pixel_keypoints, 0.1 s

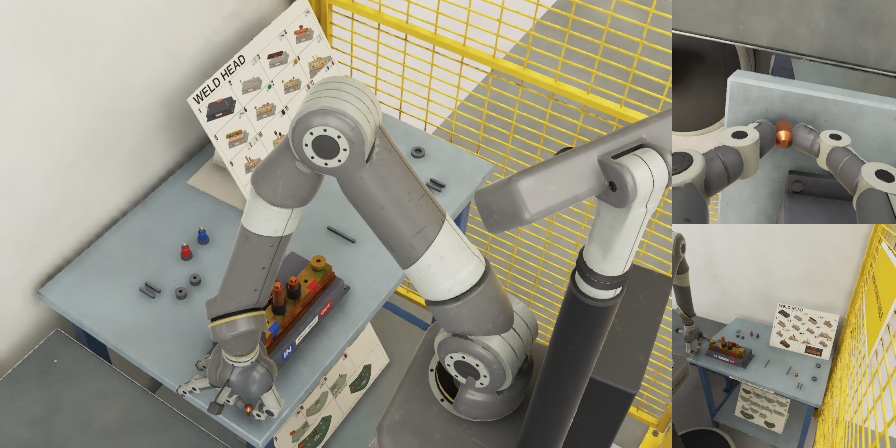R -155 322 1600, 0 66 75, -89 -35 30, 9, tips 0 -18 175, 30 118 163, 0 15 177, -30 117 163. Camera 1446, 0 -66 -75

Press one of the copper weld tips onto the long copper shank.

R406703487416762489407755487t500521490i500492506m500466482r500492506
